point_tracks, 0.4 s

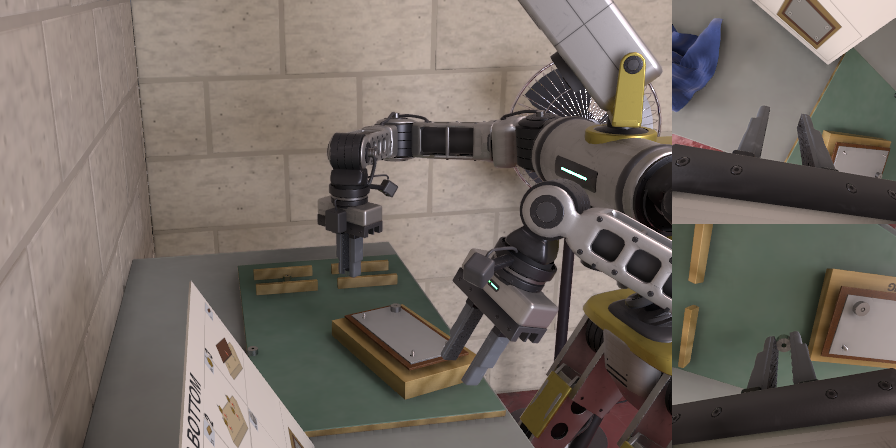R 24 77 1320, 1 95 31, 73 20 -66, 15. L 147 159 866, -41 84 35, -44 -52 73, 33. Base. Camera 585, -2 -95 -31
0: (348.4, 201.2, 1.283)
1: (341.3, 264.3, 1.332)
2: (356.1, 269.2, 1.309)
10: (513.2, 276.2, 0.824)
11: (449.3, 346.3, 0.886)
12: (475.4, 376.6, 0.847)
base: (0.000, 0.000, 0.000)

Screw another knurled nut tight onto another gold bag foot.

0: (360.0, 213.9, 1.211)
1: (355.0, 282.0, 1.252)
2: (365.9, 284.0, 1.243)
10: (513.2, 275.9, 0.824)
11: (449.3, 346.0, 0.886)
12: (475.3, 376.3, 0.847)
